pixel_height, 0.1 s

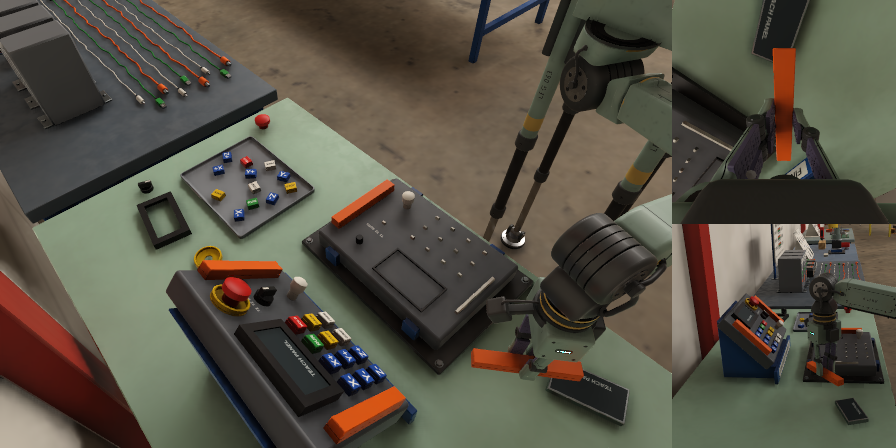R 252 621 253, 0 100 -2, -15 -2 -99, 21. Base. Camera 716, -3 77 63, 100 3 0

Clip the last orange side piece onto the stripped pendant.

R505323095501457500479
